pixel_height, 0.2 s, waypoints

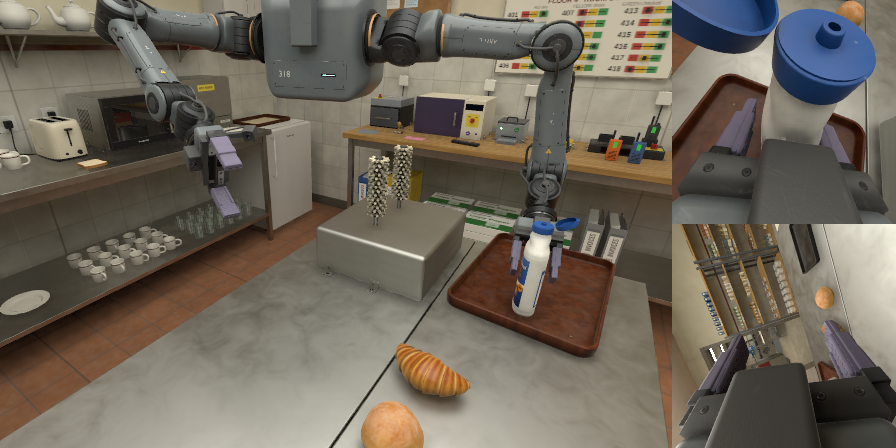R -175 217 602, 50 38 -78, -21 93 31, 94. L 422 432 690, -34 54 -77, -91 0 41, 65. Base. Camera 537, 0 42 91, 100 0 0

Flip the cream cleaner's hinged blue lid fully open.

R230188320499500500500 L533262117501500500529 B500500500
